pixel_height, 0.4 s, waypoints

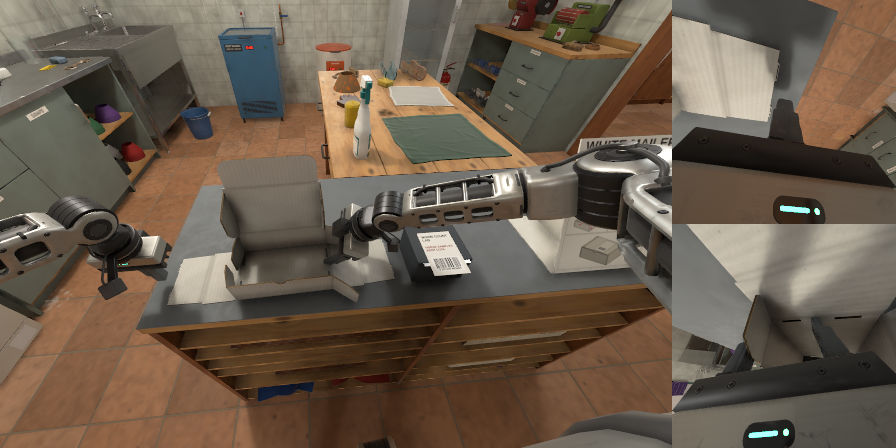R -14 475 390, -54 80 27, -7 29 -96, 73. L -387 468 300, -4 98 17, -99 -2 -12, 0. Base. Head -10 46. Camera 504, 0 72 70, 100 0 0

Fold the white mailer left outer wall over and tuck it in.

R330250007501501497502 L163279015500499500503 B500500500
